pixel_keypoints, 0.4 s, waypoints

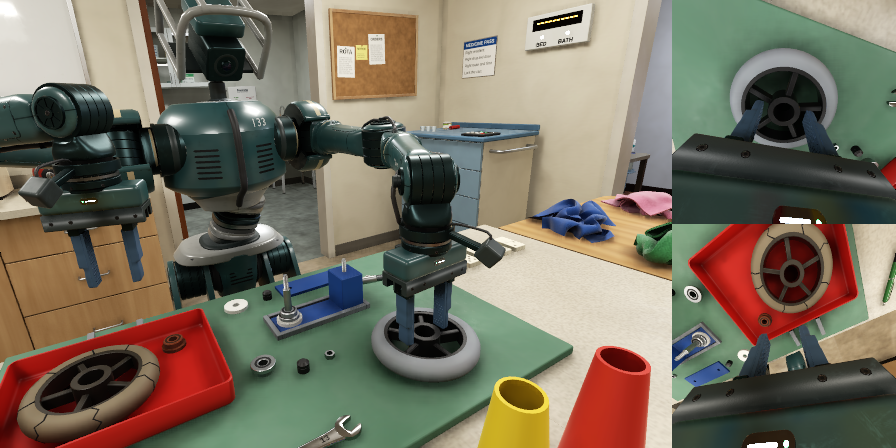R -296 67 497, 4 95 32, -97 12 -22, 42. L 124 143 522, 5 95 31, -84 21 -50, 56. Base. Camera 360, -5 -95 -31

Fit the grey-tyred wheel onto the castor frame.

R258442500 L588534502577659521595646483 B500500500
